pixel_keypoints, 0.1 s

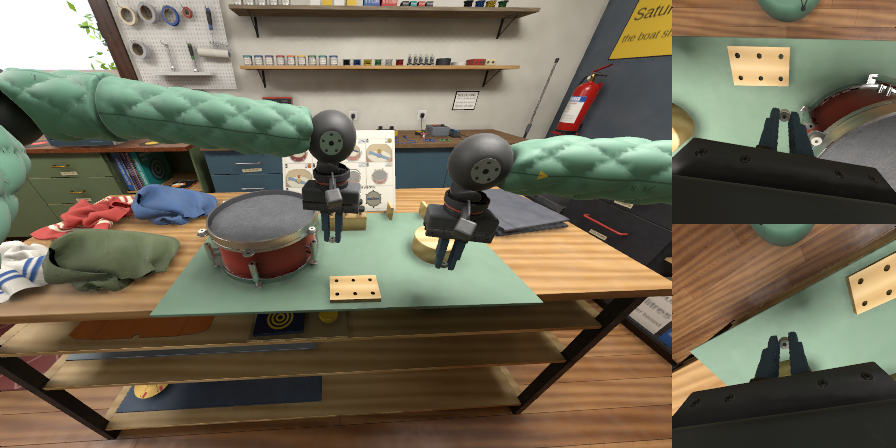R 226 79 470, 0 85 53, -98 -11 18, 14. L -8 26 506, 1 85 53, -98 -9 15, 14. Base. Head 1 32. Camera 423, 0 -84 -54

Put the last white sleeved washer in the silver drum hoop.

R599474493591552497580550491 L483412530481489523489489529 B500500500 E501500
